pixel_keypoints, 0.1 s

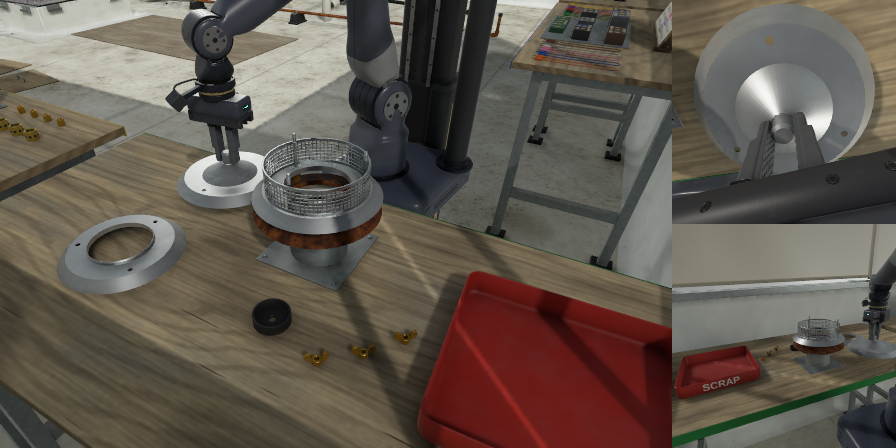R -213 -135 870, 0 80 60, -93 -22 30, 21. Base. Camera 507, 0 -80 -60

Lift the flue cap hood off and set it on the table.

R385332524398418526390415518 B500500500
